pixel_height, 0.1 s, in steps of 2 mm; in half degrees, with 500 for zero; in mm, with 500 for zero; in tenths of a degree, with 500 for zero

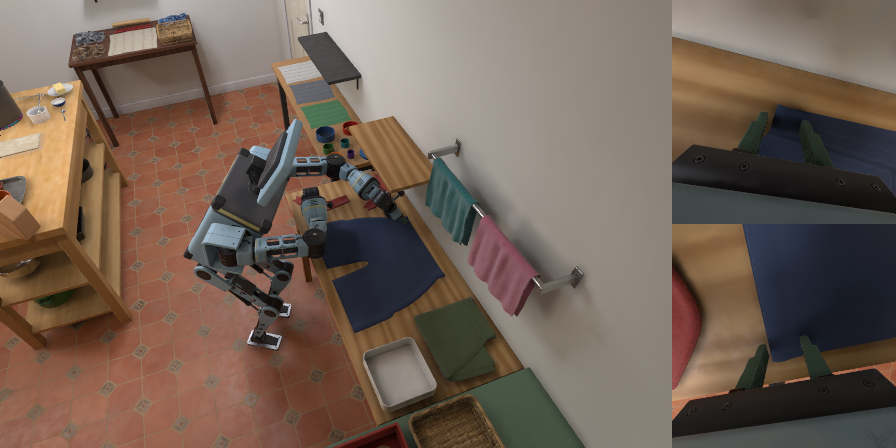R -173 1565 1450, 0 100 0, 33 0 -94, 45. L 263 1564 1484, 54 82 19, 34 0 -94, 45. Base. Camera 2349, -3 73 68, 100 4 0

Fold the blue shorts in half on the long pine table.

R314225391 L402217391 B500500500
